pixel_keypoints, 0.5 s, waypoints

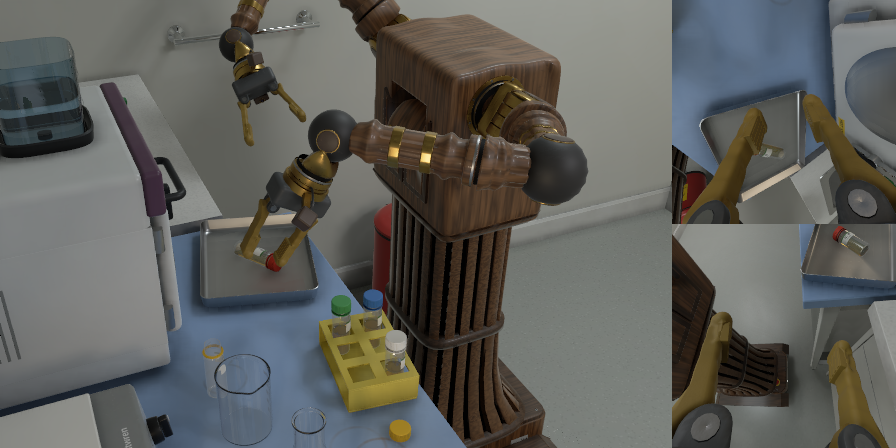R -123 -195 1541, 41 86 -30, -91 42 -3, 100. L -105 39 1148, -49 77 41, -82 -24 -53, 41. Camera 763, 1 -85 -53

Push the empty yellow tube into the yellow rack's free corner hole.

R416283500465336500412373500 L447459463390558447429586422
